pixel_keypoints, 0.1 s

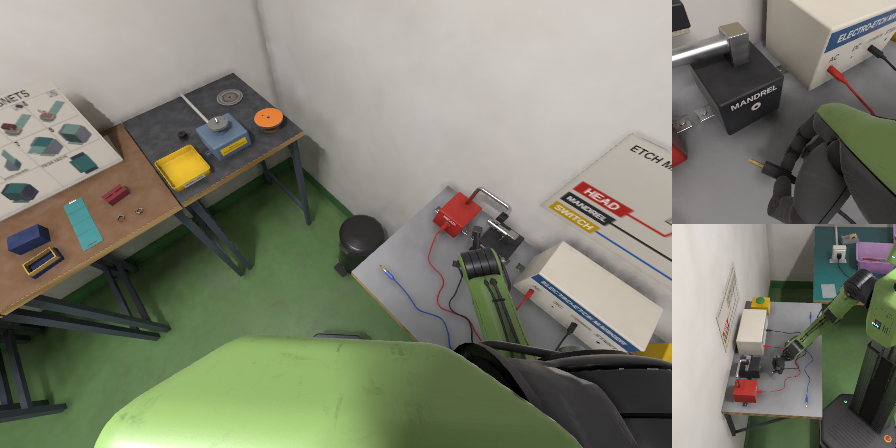R 370 130 750, -19 9 98, 92 36 14, 1, tips 19 34 106, 20 56 108, 7 45 63, -10 43 56. Base. Camera 763, 0 -49 -87

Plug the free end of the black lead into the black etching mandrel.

R659571500627562503630566500t502508497i501492495m500500500r500500500
